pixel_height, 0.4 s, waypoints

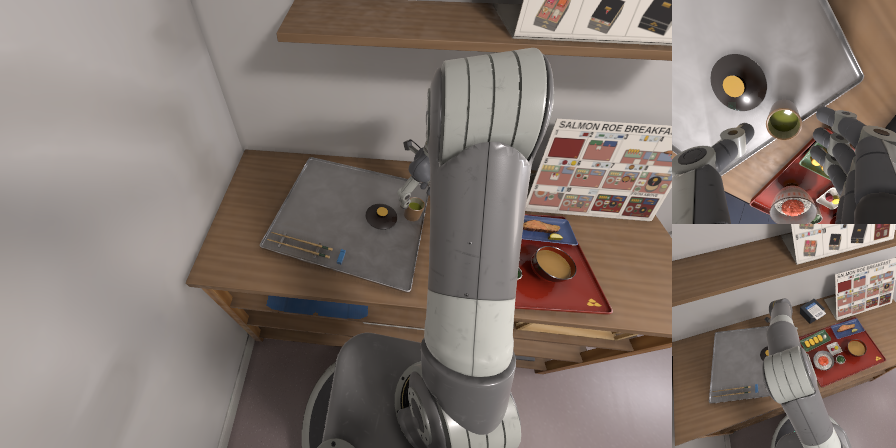R 257 655 565, 0 100 0, 86 0 52, 80, tips 0 -53 176, 30 51 178, 0 51 178, -30 51 178. Base. Camera 767, 0 82 57, 100 0 0

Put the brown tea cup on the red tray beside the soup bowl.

R417196108500500500501t500500500i500500500m500500500r500501500 B500500500
